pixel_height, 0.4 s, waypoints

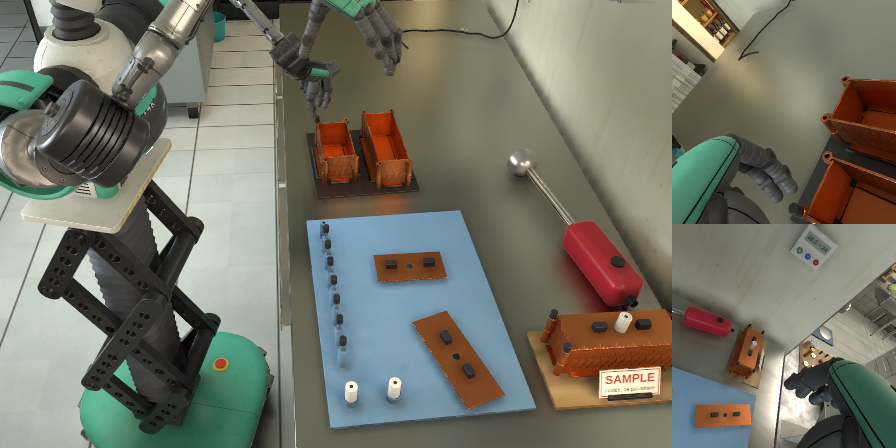R 20 412 778, 0 100 0, 98 0 -18, 96, tips 15 -12 123, 21 106 124, 4 106 125, -13 107 122, -28 104 102. L -34 854 1343, 1 100 0, -44 0 -90, 32, tips 15 -23 124, 24 -69 126, 6 -71 126, -10 -41 60, -22 -40 55. Base. Camera 990, 1 68 73, 100 -1 0

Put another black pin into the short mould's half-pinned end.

R347054578 L320142148500551501504t500503500i500496500m501498500r500502505l501501505 B500500500
